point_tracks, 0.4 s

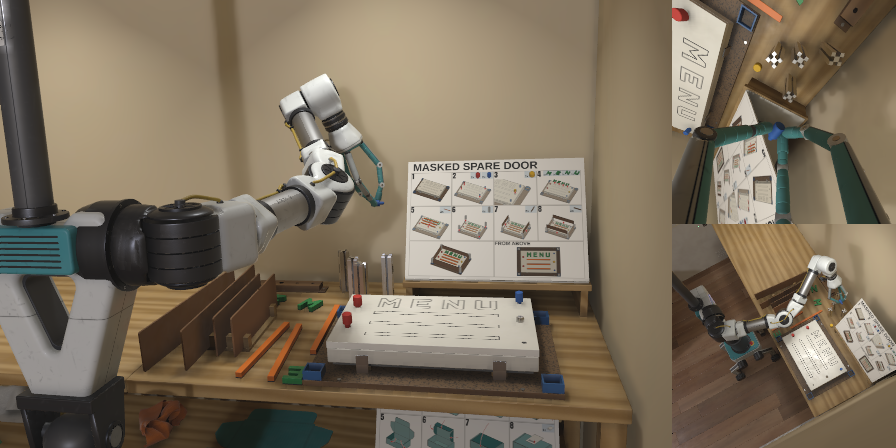R 97 -63 1615, 45 84 30, 15 -41 90, 8, tips 0 -23 199, 4 1 200, -4 0 200. Base. Camera 609, -6 -97 -25
0: (352.3, 155.9, 1.578)
1: (373.2, 199.9, 1.602)
2: (374.3, 195.7, 1.627)
3: (0.000, -0.023, 0.199)
4: (0.004, 0.001, 0.200)
5: (-0.004, 0.000, 0.200)
base: (0.000, 0.000, 0.000)

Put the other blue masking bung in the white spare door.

0: (370.2, 166.3, 1.511)
1: (389.9, 212.6, 1.538)
2: (387.0, 208.7, 1.568)
3: (0.000, -0.017, 0.197)
4: (-0.009, -0.005, 0.194)
5: (0.009, -0.005, 0.194)
